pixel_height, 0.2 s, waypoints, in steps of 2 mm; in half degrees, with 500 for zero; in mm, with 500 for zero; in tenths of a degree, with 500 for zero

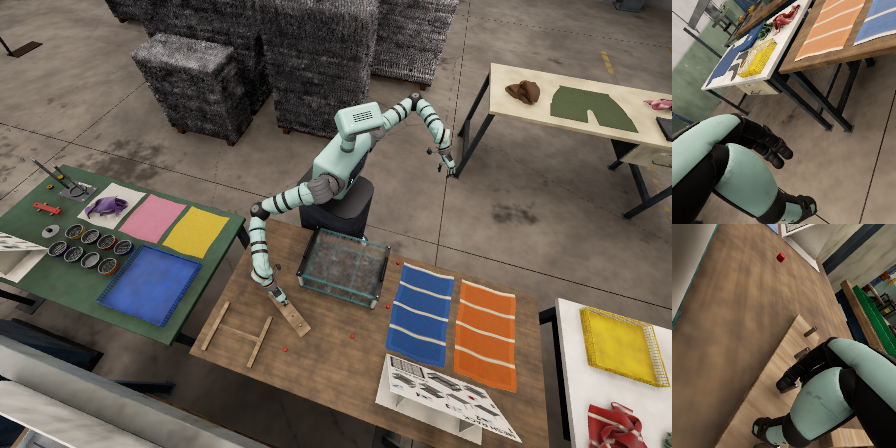R -221 1295 381, 1 100 0, 64 0 -77, 21, tips 13 15 104, 13 60 105, 5 37 56. L 601 1074 1000, 0 100 0, -69 0 73, 40, tips 13 -13 105, 18 -66 105, 4 -65 105. Base. Camera 2125, 2 85 53, 100 -2 0

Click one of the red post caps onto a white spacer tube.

R282299415500500500498t500503500i500498500m500500506 L443172526500500500501t500501500i500500500m500500500 B500500500
